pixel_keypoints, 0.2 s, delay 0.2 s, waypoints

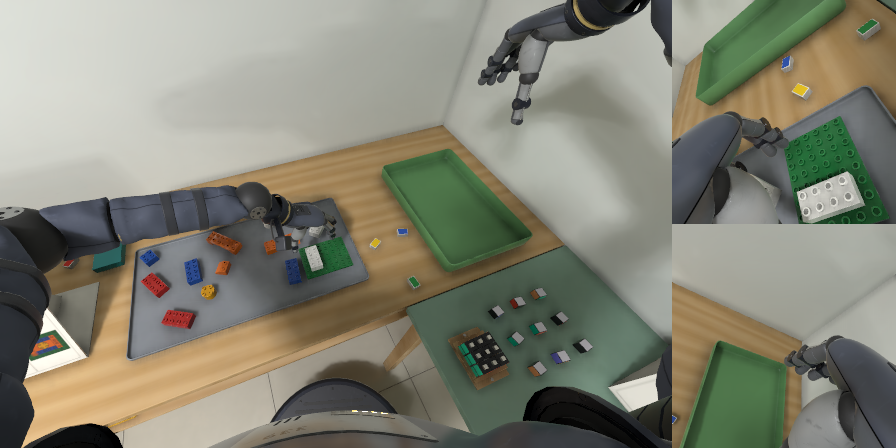R 266 -207 441, 0 59 81, -7 -80 59, 96, tips 15 -12 123, 21 106 124, 4 106 125, -13 107 122, -28 104 102. L -58 43 698, 1 60 80, -88 38 -27, 83, tips 15 2 124, 24 -96 126, 6 -96 125, -10 -40 62, -21 -39 57. Camera 666, 0 -59 -81

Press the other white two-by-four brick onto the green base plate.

R708169501 L475443548466512524490471559t500500500i500499500m500499500r500500503l500500503
